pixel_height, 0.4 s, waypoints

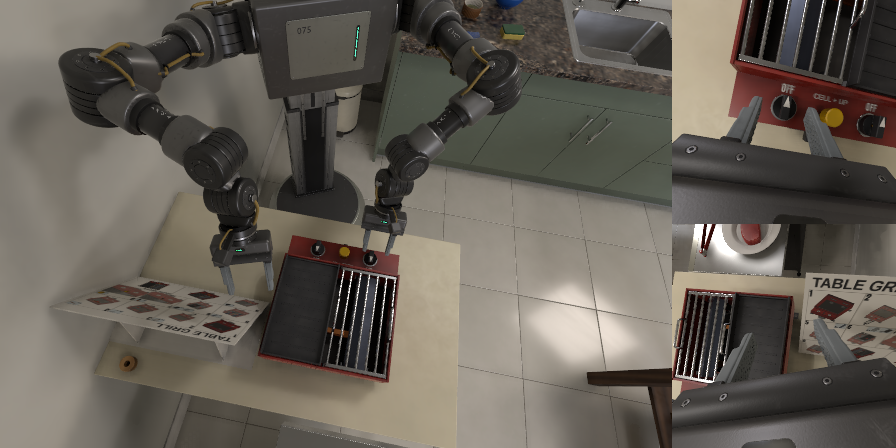R -148 693 189, 8 82 -56, -99 0 -13, 70. L 152 855 343, -10 87 -48, -98 -1 18, 53. Base. Camera 1027, 4 90 44, 100 -5 0

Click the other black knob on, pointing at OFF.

R250284335 L402221231500500500518 B500500500
